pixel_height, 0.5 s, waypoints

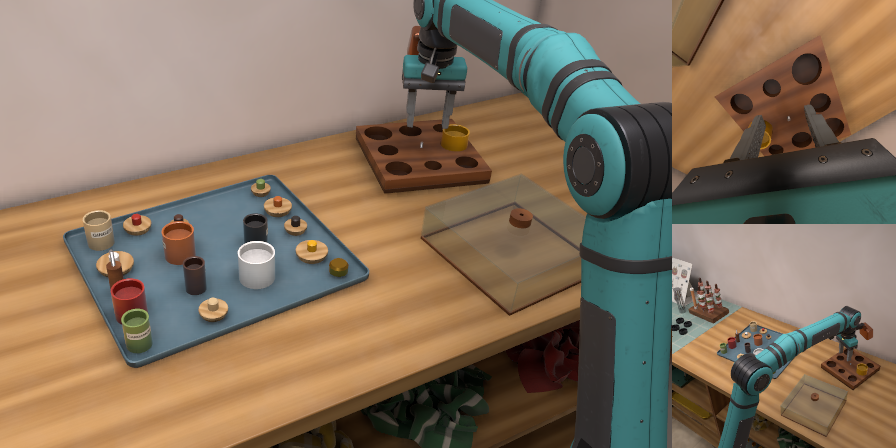R 203 631 1210, 1 100 0, -100 1 2, 56. Base. Camera 748, 3 59 81, 100 -4 0

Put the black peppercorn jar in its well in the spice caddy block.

R339155117500500500500 B500500500
